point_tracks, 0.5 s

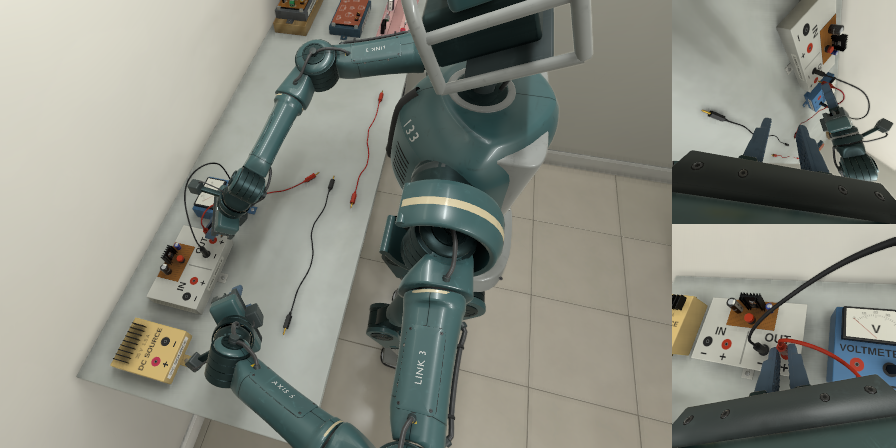R -301 17 963, -57 46 68, -9 -86 50, 12. L -189 153 804, -13 -26 96, -37 -88 -29, 35. Base. Camera 909, -5 -51 -86
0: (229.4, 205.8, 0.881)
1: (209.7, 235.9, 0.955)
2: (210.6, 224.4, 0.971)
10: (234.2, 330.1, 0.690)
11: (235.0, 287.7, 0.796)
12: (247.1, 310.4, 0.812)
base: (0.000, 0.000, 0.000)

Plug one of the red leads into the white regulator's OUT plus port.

0: (231.2, 208.7, 0.892)
1: (211.7, 236.1, 0.968)
2: (212.3, 228.9, 0.979)
